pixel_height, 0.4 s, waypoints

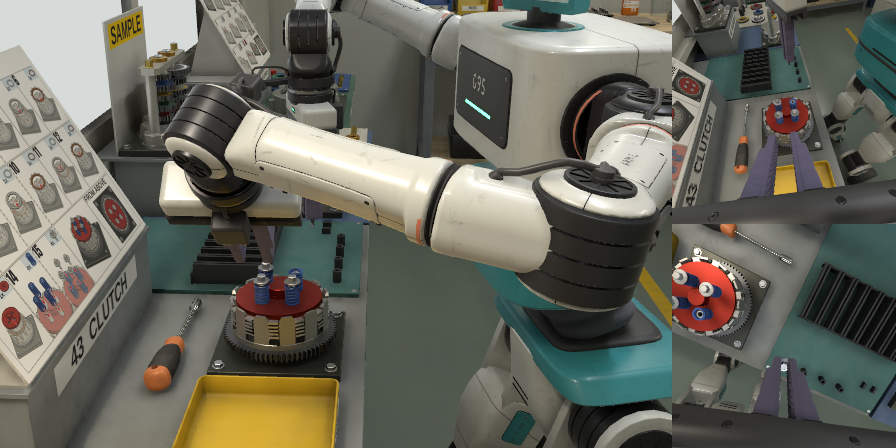R -36 418 1109, 1 100 1, -24 -1 97, 10. L -92 353 808, 4 71 70, 100 0 -5, 20. Base. Camera 549, 0 37 93, 100 0 0

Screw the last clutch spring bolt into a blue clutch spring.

R295218152498451500496 L253248196500500500500
